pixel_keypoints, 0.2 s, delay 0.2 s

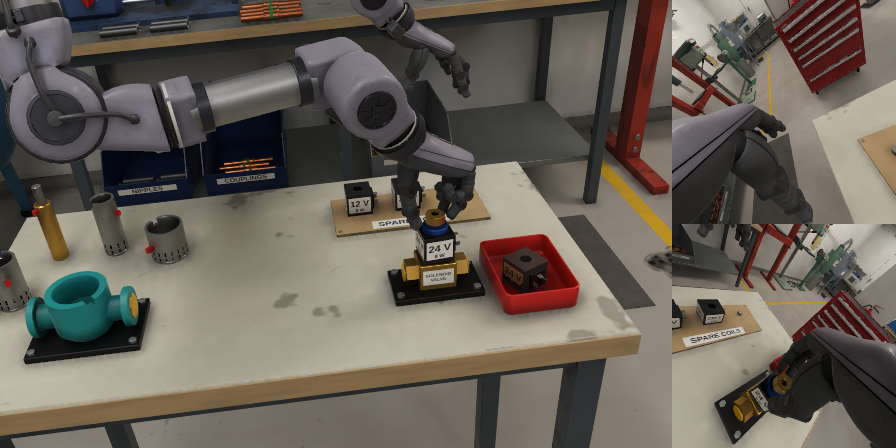R 126 -15 877, 8 85 52, 84 -34 43, 36, tips 15 21 125, 23 72 125, 5 72 125, -11 40 66, -27 38 59. L 173 -229 1181, 8 84 54, -95 22 -21, 96, tips 15 12 123, 26 -105 124, 5 -106 125, -16 -106 122, -40 -102 103. Camera 589, -8 -84 -54

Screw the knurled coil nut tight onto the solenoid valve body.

R595356498596500483594463514t500500500i500500500m500501500r500500500l500500500 L596206500566316500625298500
